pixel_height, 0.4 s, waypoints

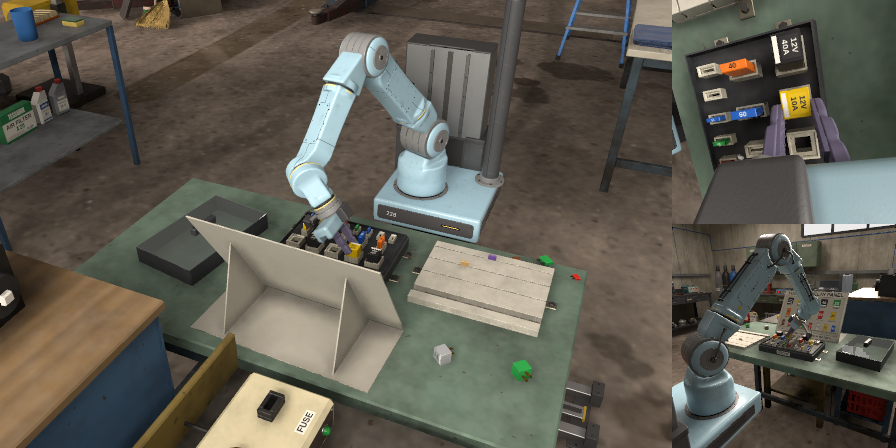R 32 875 1233, 55 81 -23, -40 1 -91, 27. Base. Camera 941, 0 56 83, 100 1 0

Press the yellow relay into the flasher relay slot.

R351242063501500500515 B500500500
